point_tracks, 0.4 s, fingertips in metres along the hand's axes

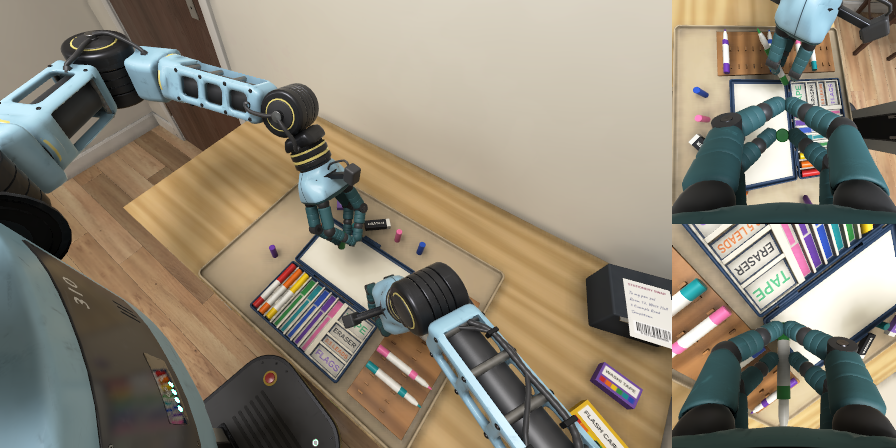R 86 151 576, -9 29 95, -31 -92 25, 0, tips 19 -7 130, 19 6 130, -19 12 132, -19 -13 132. L 19 19 545, 38 84 37, -71 53 -47, 0, tips 19 7 130, 19 -6 130, -19 -15 131, -19 11 132. Base. Camera 1431, -3 -56 -83
0: (401.8, 301.9, 0.462)
1: (384.3, 311.0, 0.573)
2: (380.5, 300.3, 0.578)
3 thumb: (0.019, -0.007, 0.130)
4 index: (0.019, 0.006, 0.130)
5 middle: (-0.019, 0.012, 0.132)
6 ring: (-0.019, -0.013, 0.132)
10: (317.5, 171.3, 0.500)
11: (341.7, 237.4, 0.540)
12: (349.7, 231.1, 0.550)
13 thumb: (0.019, 0.007, 0.130)
14 index: (0.019, -0.006, 0.130)
15 middle: (-0.019, -0.015, 0.131)
16 ring: (-0.019, 0.011, 0.132)
base: (0.000, 0.000, 0.000)

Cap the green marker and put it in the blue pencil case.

0: (347.8, 324.0, 0.467)
1: (363.2, 320.1, 0.579)
2: (354.7, 312.8, 0.585)
3 thumb: (0.019, -0.005, 0.129)
4 index: (0.019, 0.003, 0.128)
5 middle: (-0.019, 0.005, 0.129)
6 ring: (-0.019, -0.005, 0.129)
10: (332.0, 191.7, 0.480)
11: (352.2, 261.4, 0.516)
12: (361.1, 255.2, 0.525)
13 thumb: (0.019, 0.006, 0.129)
14 index: (0.019, -0.003, 0.129)
15 middle: (-0.019, -0.008, 0.129)
16 ring: (-0.019, 0.005, 0.129)
